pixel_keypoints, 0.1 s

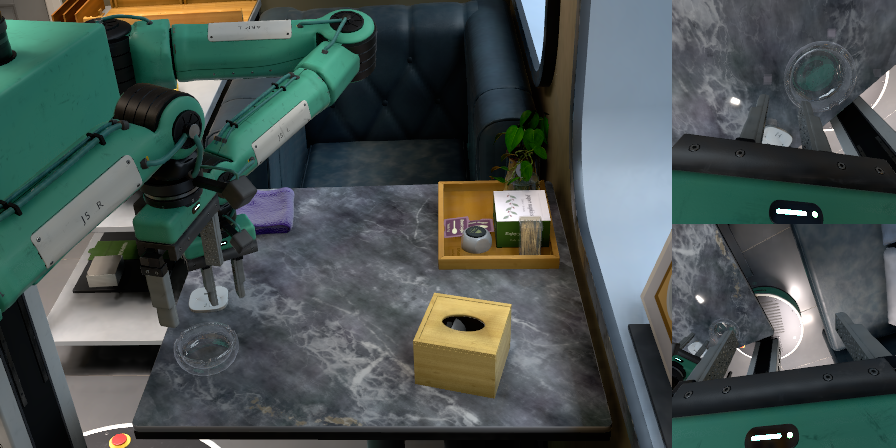R -167 70 1032, 8 84 53, -31 53 -79, 110. L -174 109 1413, 7 85 53, -91 27 -31, 34. Camera 1683, -8 -84 -53

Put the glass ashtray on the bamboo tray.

R338456500379543500330640500 L369511496364614496396599497
